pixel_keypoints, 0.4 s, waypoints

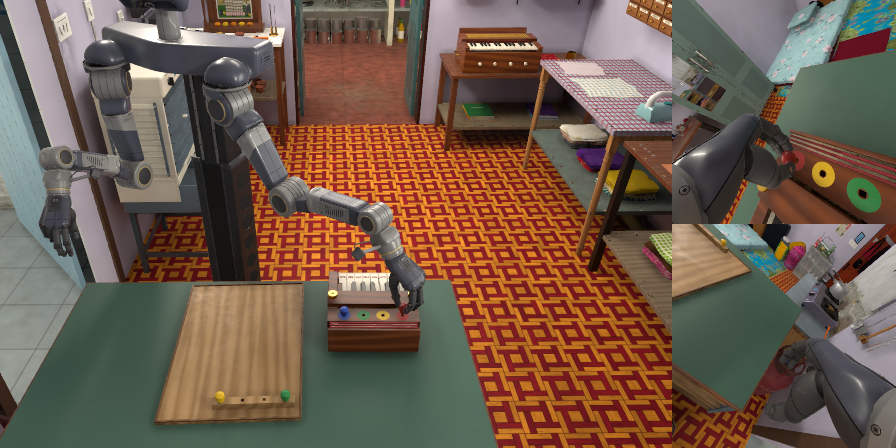R -736 54 1504, 0 83 56, 11 56 -82, 64, tips 15 7 125, 24 86 125, 6 86 125, -10 40 66, -22 39 59. L 171 206 1373, -1 83 56, -76 -37 54, 13, tips 15 -32 124, 24 -61 125, 6 -59 126, -10 -43 56, -22 -42 51. Base. Camera 1890, 0 -83 -56

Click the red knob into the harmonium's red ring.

R224473500241514502231543498t500500500i500500500m500500500r500501499l500500500 L570565500563618498569623503t502485495i499507498m500508496r500500500l500500500 B500500500
